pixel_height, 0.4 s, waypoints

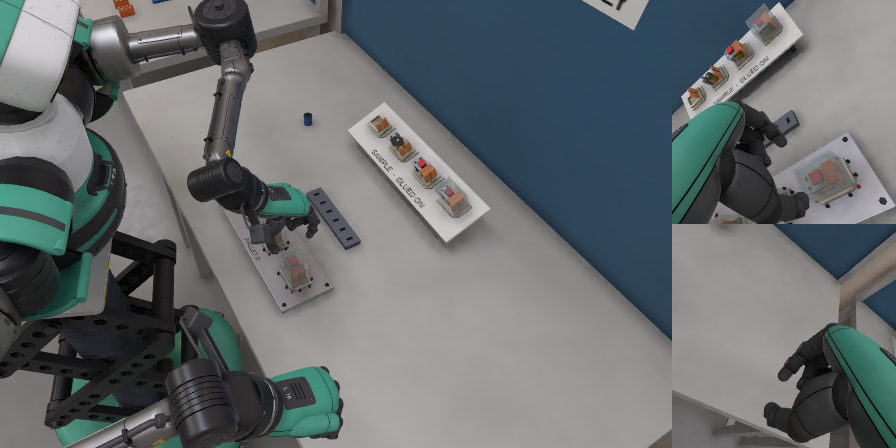R -25 664 231, 0 100 0, 90 0 43, 14, tips 15 26 124, 15 67 126, 7 44 74, -10 40 66, -21 39 59. L -61 728 559, 1 100 1, -86 1 -51, 34, tips 15 -13 124, 15 -81 126, 6 -44 74, -10 -40 66, -21 -39 59. Base. Camera 846, 2 77 63, 100 -2 0

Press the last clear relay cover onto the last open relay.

R304413182500500500499t500500500i500500500m499500499r500501499l500500500 L277197178500500500501t500500500i500500500m500500500r500500500l500499499 B500500500
